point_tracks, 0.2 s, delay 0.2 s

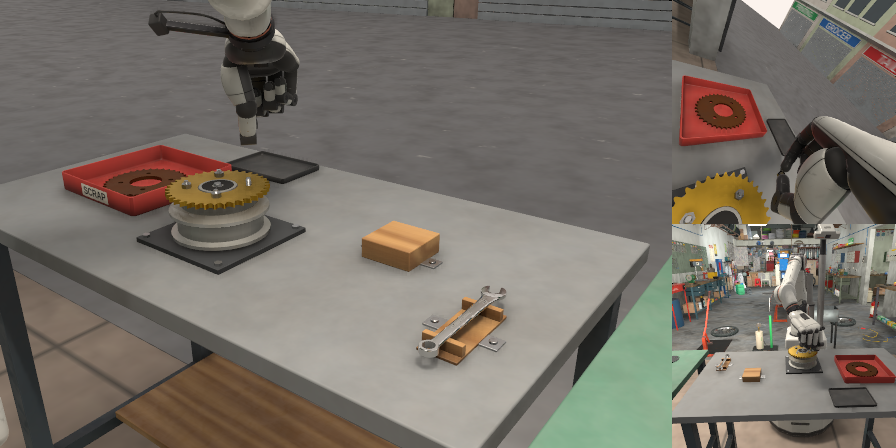R -134 -130 1042, 3 89 45, -3 -45 89, 0, tips 24 50 154, 26 78 157, 9 63 92, -15 59 82, -31 59 74. Base. Camera 409, -1 -92 -39
0: (243.5, 64.1, 0.989)
1: (249.6, 142.6, 1.033)
2: (250.6, 138.4, 1.051)
3: (0.024, 0.050, 0.154)
4: (0.026, 0.078, 0.157)
5: (0.009, 0.063, 0.092)
6: (-0.015, 0.059, 0.082)
7: (-0.031, 0.059, 0.074)
base: (0.000, 0.000, 0.000)

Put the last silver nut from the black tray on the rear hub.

0: (245.2, 74.0, 0.936)
1: (251.7, 156.4, 0.980)
2: (246.5, 152.3, 0.996)
3: (0.025, 0.054, 0.153)
4: (0.027, 0.075, 0.155)
5: (0.009, 0.062, 0.092)
7: (-0.030, 0.058, 0.075)
